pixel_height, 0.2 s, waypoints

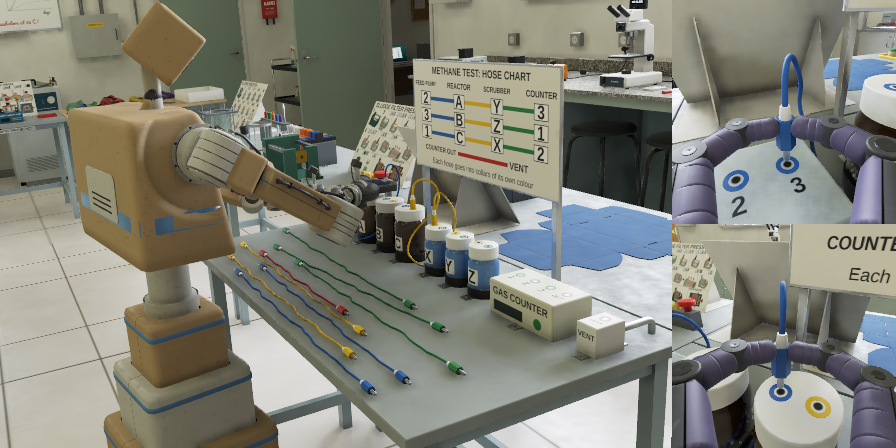R 104 449 1917, 62 0 78, 78 0 -62, 7, tips 0 -14 130, 0 10 131. L 25 511 2098, 99 0 11, 11 0 -99, 7, tips 0 13 130, 0 -11 131. Base. Camera 629, -2 28 96, 100 7 0

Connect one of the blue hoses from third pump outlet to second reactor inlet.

R386182177500500500493t500518487i500473478 L356191113500500500493t500483488i500527479 B500500500
